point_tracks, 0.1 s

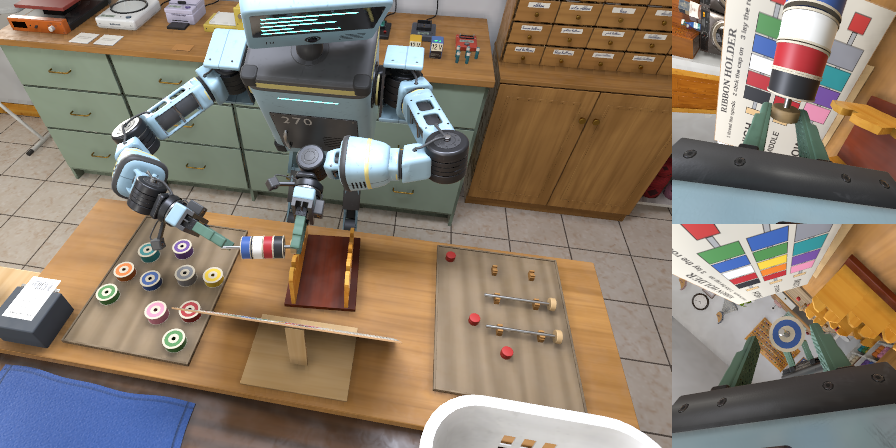R -251 42 983, 86 51 -8, 0 15 99, 62. L -88 49 982, -17 93 -33, -1 33 94, 30. Base. Camera 955, 0 -68 -73
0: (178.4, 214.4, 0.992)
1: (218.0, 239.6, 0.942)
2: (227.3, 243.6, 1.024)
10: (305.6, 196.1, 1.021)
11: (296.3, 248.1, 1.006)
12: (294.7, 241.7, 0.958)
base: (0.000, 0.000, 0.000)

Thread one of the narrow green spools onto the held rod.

0: (160.0, 210.2, 0.992)
1: (201.5, 236.3, 0.952)
2: (207.2, 242.2, 1.032)
10: (325.1, 196.4, 1.020)
11: (315.4, 246.6, 0.991)
12: (315.1, 244.0, 0.972)
